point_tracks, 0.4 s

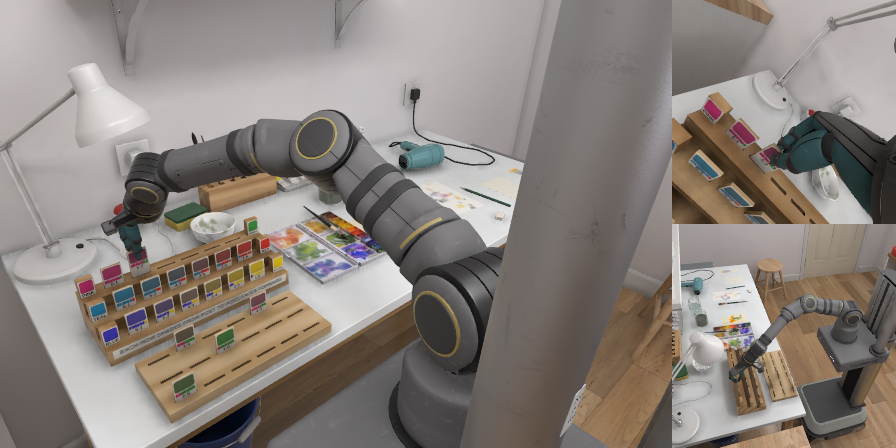R -373 53 910, -2 85 52, -70 -38 61, 0, tips 13 34 105, 17 46 105, 4 46 105. Base. Camera 634, 2 -87 -49
0: (121.6, 194.5, 0.848)
1: (137.6, 253.6, 0.904)
2: (132.7, 249.1, 0.916)
3: (0.013, 0.034, 0.105)
4: (0.017, 0.046, 0.105)
5: (0.004, 0.046, 0.105)
base: (0.000, 0.000, 0.000)

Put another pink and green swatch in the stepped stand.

0: (122.8, 200.7, 0.854)
1: (138.7, 259.0, 0.910)
2: (133.8, 254.4, 0.922)
3: (0.014, 0.046, 0.100)
4: (0.017, 0.040, 0.103)
5: (0.004, 0.041, 0.103)
base: (0.000, 0.000, -0.001)
